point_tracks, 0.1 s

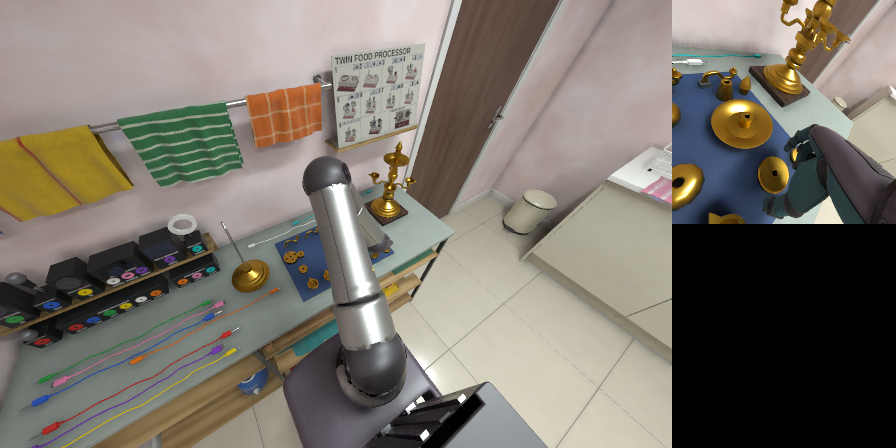R 166 109 975, -11 61 78, 58 -60 55, 48, tips 15 3 125, 15 89 125, 6 43 74, -10 40 66, -21 39 59. Base. Camera 1655, 0 -68 -74
0: (380.5, 232.2, 0.881)
1: (369.3, 253.4, 0.957)
2: (376.9, 243.1, 0.994)
3: (0.015, 0.003, 0.125)
4: (0.015, 0.089, 0.125)
5: (0.006, 0.043, 0.074)
6: (-0.010, 0.040, 0.066)
7: (-0.021, 0.039, 0.059)
base: (0.000, 0.000, 0.000)

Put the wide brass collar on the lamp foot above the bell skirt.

0: (379.7, 234.8, 0.891)
1: (368.9, 255.2, 0.968)
2: (375.9, 245.6, 1.002)
3: (0.015, 0.007, 0.125)
4: (0.015, 0.084, 0.125)
